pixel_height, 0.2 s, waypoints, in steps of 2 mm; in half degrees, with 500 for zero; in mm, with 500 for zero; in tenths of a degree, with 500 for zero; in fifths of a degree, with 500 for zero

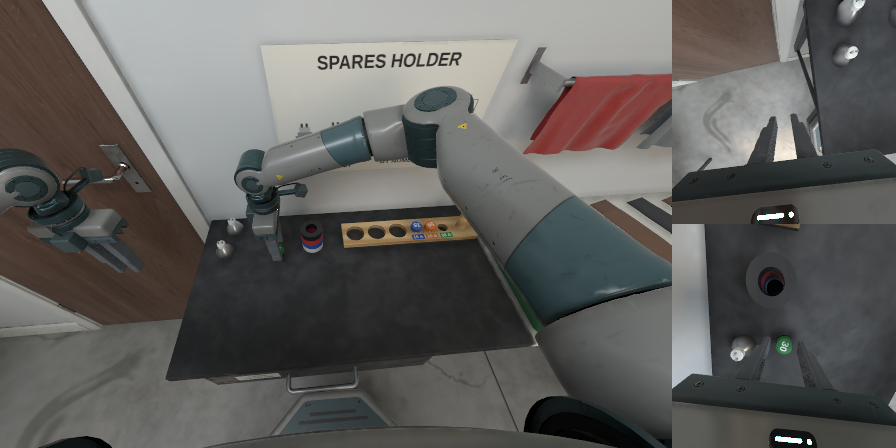R -159 586 405, 0 100 0, 8 0 -100, 50. L -469 511 303, 1 100 1, 100 -1 3, 26. Base. Head -4 50. Camera 1424, 0 77 64, 100 0 0

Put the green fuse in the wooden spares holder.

R277248416500500500500
